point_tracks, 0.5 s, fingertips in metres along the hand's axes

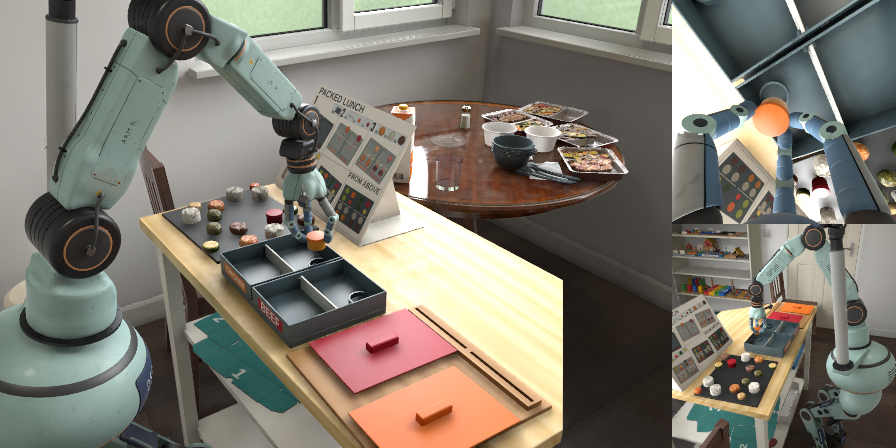R -58 21 1426, 8 90 43, -88 -13 45, 30, tips 0 -43 147, 12 7 148, -10 7 147. Base. Camera 752, 0 -89 -45
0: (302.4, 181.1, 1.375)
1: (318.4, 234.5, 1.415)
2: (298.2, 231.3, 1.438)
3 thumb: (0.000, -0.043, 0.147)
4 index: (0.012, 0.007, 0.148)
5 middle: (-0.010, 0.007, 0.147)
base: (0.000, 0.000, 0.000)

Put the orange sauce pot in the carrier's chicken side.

0: (303.8, 186.8, 1.377)
1: (317.0, 239.6, 1.419)
2: (302.8, 237.6, 1.434)
3 thumb: (0.000, -0.035, 0.146)
4 index: (0.008, 0.002, 0.145)
5 middle: (-0.006, 0.002, 0.144)
